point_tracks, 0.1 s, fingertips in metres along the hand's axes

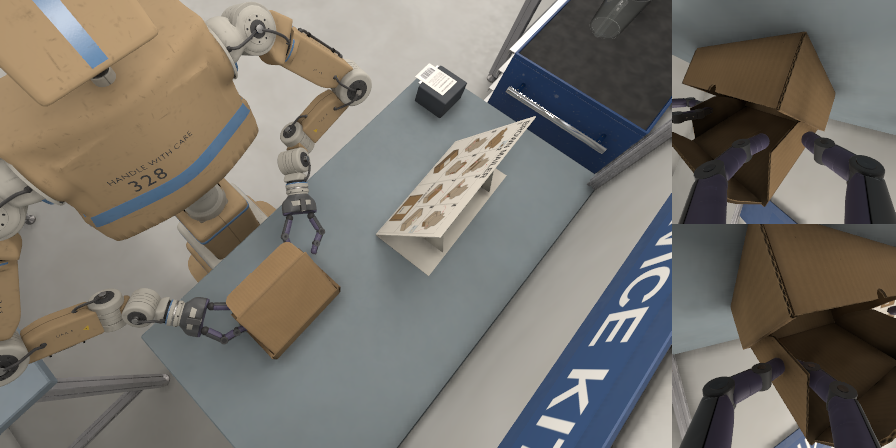R -221 246 911, 94 24 26, 25 -97 -1, 0, tips 0 -7 142, 0 7 145. L -84 69 984, 12 99 -1, 91 -10 41, 33, tips 0 26 146, 0 -23 147. Base. Camera 1049, -1 -36 -93
0: (193.4, 315.3, 0.879)
1: (243.3, 327.7, 0.911)
2: (245.3, 319.7, 0.911)
3 thumb: (0.000, -0.007, 0.142)
4 index: (0.000, 0.007, 0.145)
10: (298.1, 204.0, 0.985)
11: (312.6, 247.9, 0.995)
12: (293.7, 250.5, 0.973)
13 thumb: (0.000, 0.026, 0.146)
14 index: (0.000, -0.023, 0.147)
base: (0.000, 0.000, 0.000)

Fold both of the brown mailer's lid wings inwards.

0: (193.6, 315.1, 0.881)
1: (243.5, 327.1, 0.913)
2: (245.4, 319.2, 0.913)
3 thumb: (0.000, 0.011, 0.132)
4 index: (0.000, -0.030, 0.114)
10: (304.1, 193.4, 0.984)
11: (322.4, 237.2, 1.000)
12: (293.9, 240.3, 0.969)
13 thumb: (0.000, 0.039, 0.146)
14 index: (0.000, -0.038, 0.146)
